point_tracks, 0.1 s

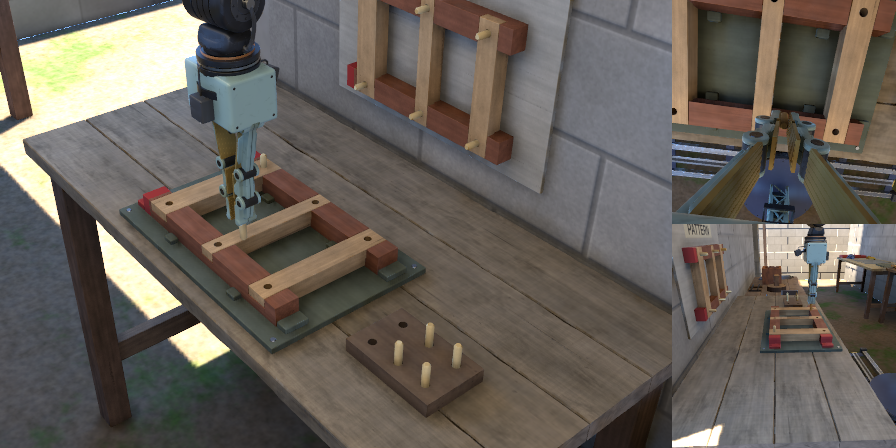R -148 -27 1382, 1 83 56, 63 43 -65, 10. Camera 1693, 0 -82 -57
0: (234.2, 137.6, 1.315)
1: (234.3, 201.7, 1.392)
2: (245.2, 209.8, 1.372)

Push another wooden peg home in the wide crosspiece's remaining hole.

0: (210.9, 125.9, 1.345)
1: (213.2, 190.0, 1.420)
2: (220.0, 195.3, 1.407)
